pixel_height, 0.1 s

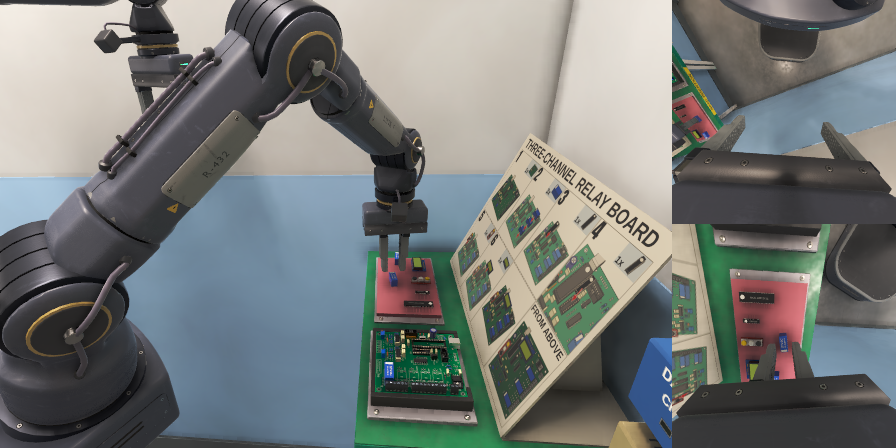R 92 401 656, 0 100 -1, -100 0 -4, 22. L -289 141 707, 0 100 0, -85 0 52, 110. Base. Camera 460, -2 43 90, 100 4 0

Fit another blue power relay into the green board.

R392266052500500500500 L174128319500500500500 B500500500
